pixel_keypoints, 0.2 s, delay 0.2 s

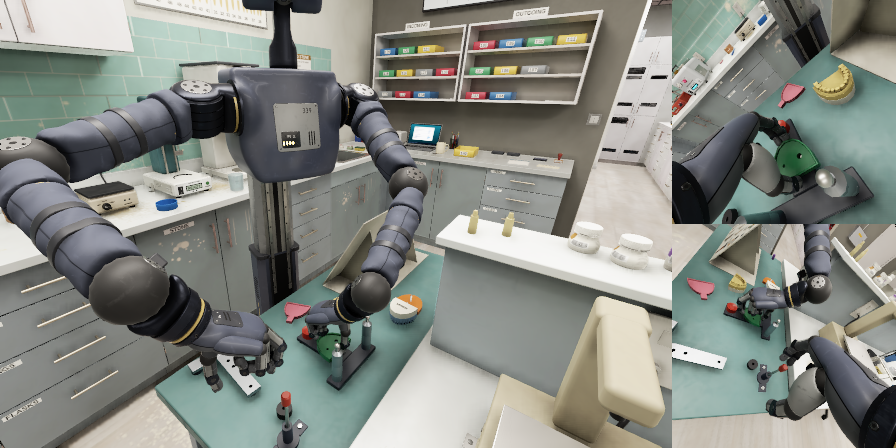R -140 225 476, -1 92 40, 87 -19 45, 63, tips 15 8 124, 24 86 125, 7 86 125, -10 40 66, -21 39 59. L -17 267 720, -5 91 41, 77 29 -56, 55, tips 15 -6 124, 24 -77 125, 6 -77 126, -10 -43 56, -22 -42 51. Base. Camera 566, 1 -92 -39

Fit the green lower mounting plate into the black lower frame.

R399624500378737498435702502t500501500i500500500m500500500r500500501l500500500 L494613505503686508480664503t500498500i500500500m500500500r500501501l501501501
